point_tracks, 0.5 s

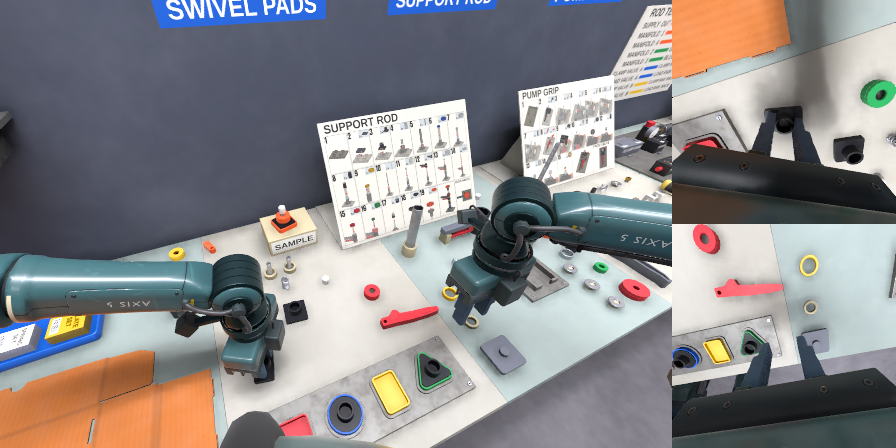R 220 142 495, 0 77 64, 91 -27 31, 35. L -125 234 517, -1 76 65, 12 -65 75, 24. Base. Camera 536, 0 -76 -65
0: (494.9, 259.2, 0.418)
1: (456.8, 316.2, 0.487)
2: (483.1, 304.1, 0.504)
10: (248.8, 322.2, 0.439)
11: (265.3, 348.0, 0.534)
12: (257.5, 373.7, 0.501)
base: (0.000, 0.000, 0.000)

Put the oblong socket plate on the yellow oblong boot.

10: (279.0, 312.6, 0.400)
11: (289.5, 345.0, 0.492)
12: (286.0, 366.6, 0.466)
